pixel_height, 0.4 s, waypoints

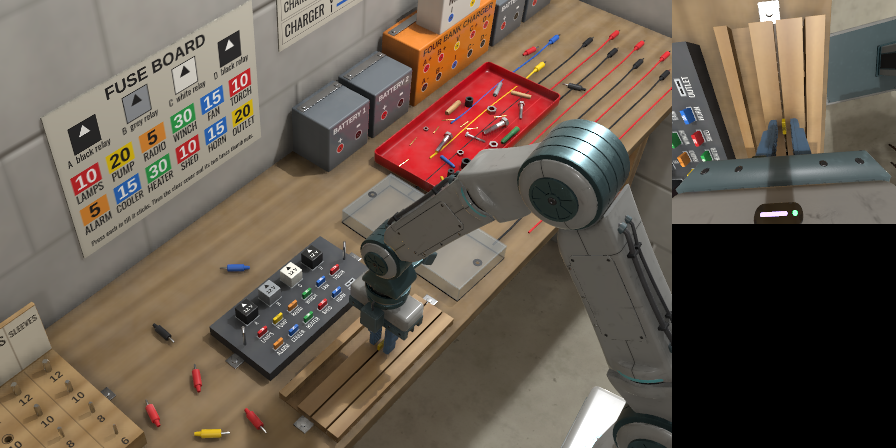R 88 1118 811, -1 100 0, 75 0 -66, 18. Base. Camera 1150, 1 72 69, 100 -1 0

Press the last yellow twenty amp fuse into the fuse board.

R381340031500500500482
